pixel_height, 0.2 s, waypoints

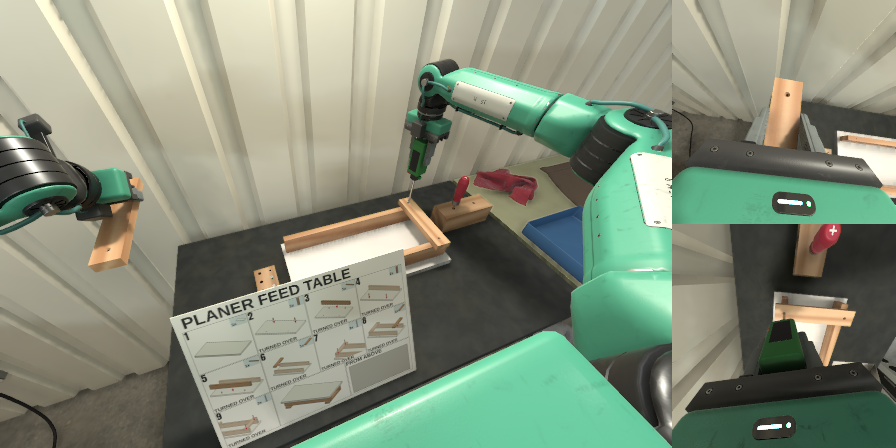R 243 400 678, 2 100 0, 58 -1 -81, 42. L -412 323 395, -24 70 67, 94 0 34, 43. Base. Head -20 45. Camera 665, 0 70 71, 100 0 0

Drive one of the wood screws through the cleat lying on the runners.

R417161249501501500490 L121197341500500500490 B500501500
